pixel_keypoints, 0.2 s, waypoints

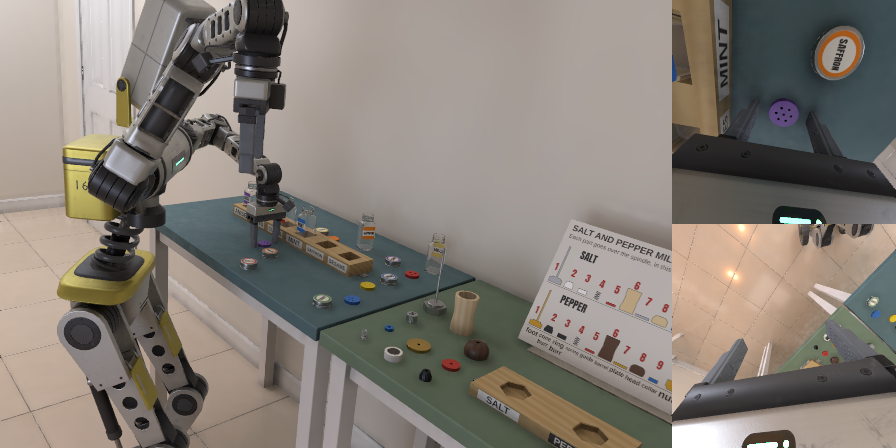R -130 -105 919, -10 94 31, 0 -32 95, 110. L -214 52 1783, -10 94 32, -76 14 -64, 66. Base. Camera 644, 10 -94 -32

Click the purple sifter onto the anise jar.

R420280500 L431468500421526507435522493 B500500500
